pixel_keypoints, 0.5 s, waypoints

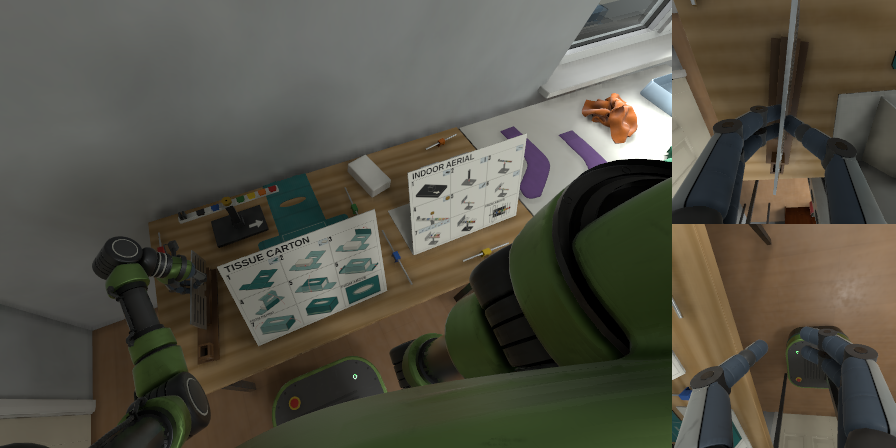R 455 241 870, -5 40 91, 36 86 -36, 36, tips 0 -27 145, 12 26 147, -12 26 146. L -402 174 863, 0 51 86, 97 -20 11, 0, tips 0 6 144, 12 -8 146, -12 -8 146. Base. Camera 1708, 0 -50 -86

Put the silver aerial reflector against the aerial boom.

R683614500t500499500i500500500m500501500 L304481373329500405317505398t500469478i500529483m500528483 B500500500
